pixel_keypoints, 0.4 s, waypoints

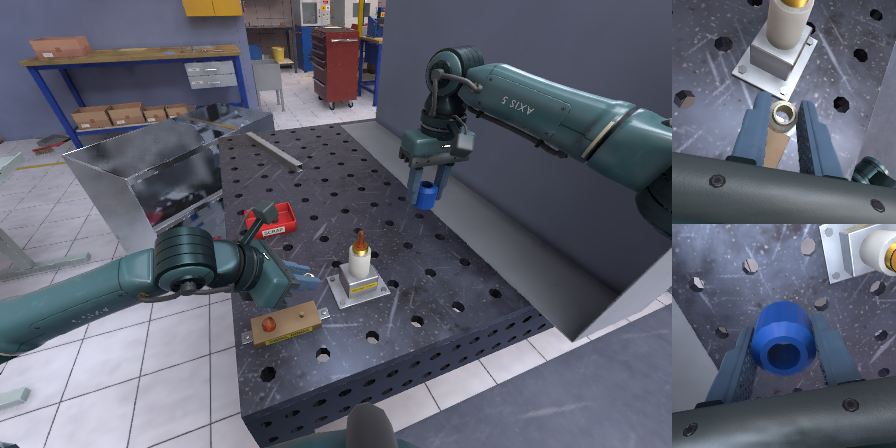R 169 -56 529, 0 78 62, -96 17 -22, 42. L -50 93 482, 60 25 76, 59 50 -63, 22. Base. Head 6 39. Camera 505, 0 -78 -63

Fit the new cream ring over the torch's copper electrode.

R602362500599452498575457502 L451484480508518492495501484
